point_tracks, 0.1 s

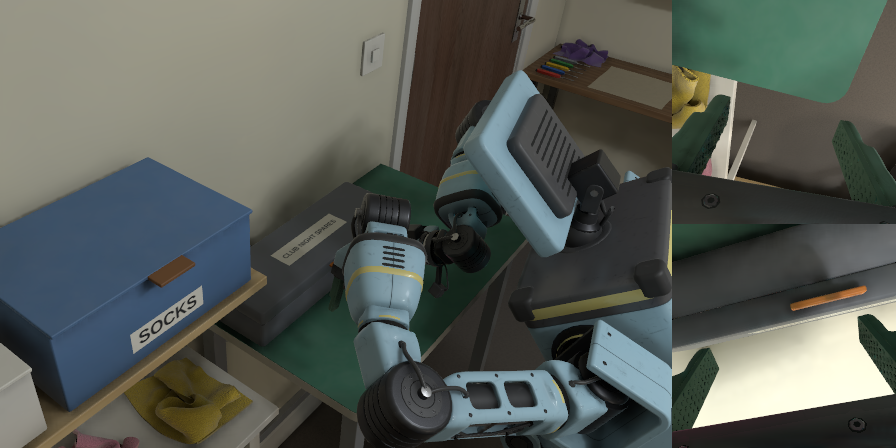R 89 48 1390, -74 1 68, -61 42 -67, 105. L 32 160 1164, -21 81 54, 78 47 -41, 77. Base. Camera 966, 6 -81 -59
0: (426.2, 247.3, 1.309)
1: (394.7, 233.3, 1.432)
2: (360.2, 260.3, 1.349)
10: (370.0, 261.1, 1.099)
11: (376.7, 330.7, 1.144)
12: (331.7, 301.1, 1.184)
base: (0.000, 0.000, 0.000)

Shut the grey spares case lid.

0: (440.5, 229.4, 1.317)
1: (410.3, 222.8, 1.444)
2: (376.2, 247.4, 1.361)
10: (370.2, 260.8, 1.099)
11: (376.8, 330.5, 1.144)
12: (331.8, 300.9, 1.183)
